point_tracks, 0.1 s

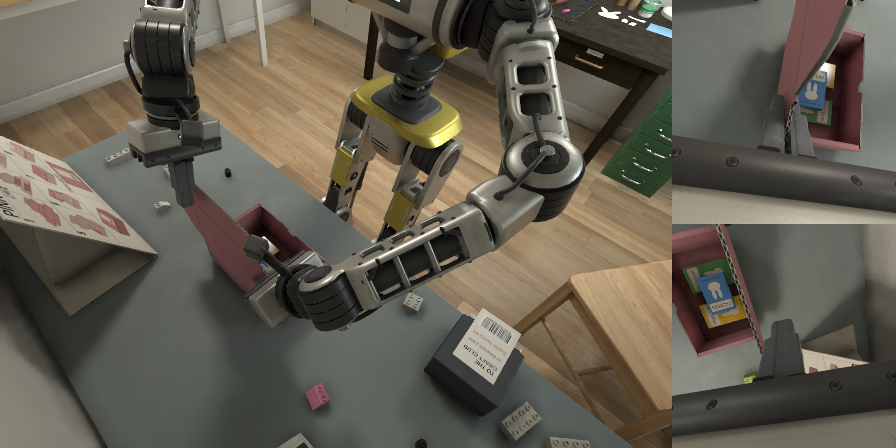R -231 -41 566, -10 82 56, -68 35 -65, 0. L -120 91 606, -54 3 84, 70 -54 47, 3. Base. Camera 699, 5 -62 -79
0: (173.0, 119.5, 0.499)
1: (190.0, 194.4, 0.572)
2: (177.7, 198.4, 0.559)
10: (294.7, 287.4, 0.505)
11: (267.2, 274.5, 0.611)
12: (256.3, 283.0, 0.601)
base: (0.000, 0.000, 0.000)

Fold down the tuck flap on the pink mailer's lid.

0: (175.2, 117.7, 0.500)
1: (191.9, 192.7, 0.573)
2: (179.5, 196.7, 0.560)
10: (294.8, 287.3, 0.505)
11: (266.6, 274.9, 0.610)
12: (256.9, 282.4, 0.601)
